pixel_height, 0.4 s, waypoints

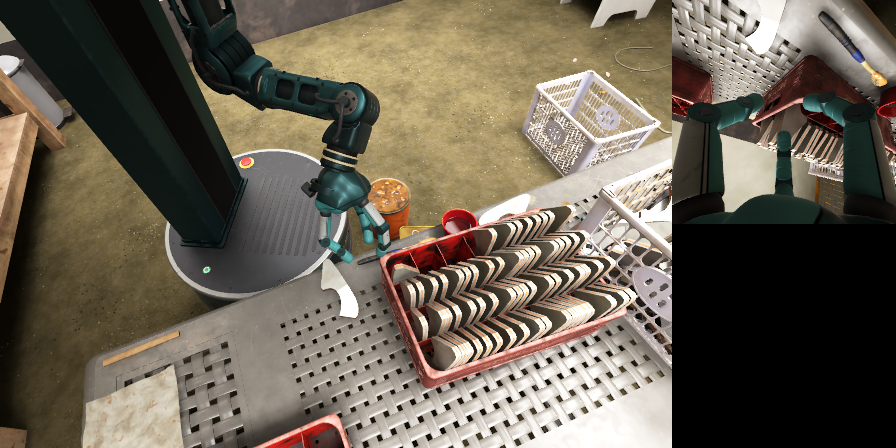R -6 557 341, 28 84 -47, 91 -8 41, 52, tips 0 -35 152, 29 17 152, -31 18 152. Camera 697, -8 81 58, 99 10 0

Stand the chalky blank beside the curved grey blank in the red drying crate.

R342280061530541495501t500500500i501500500m500500501
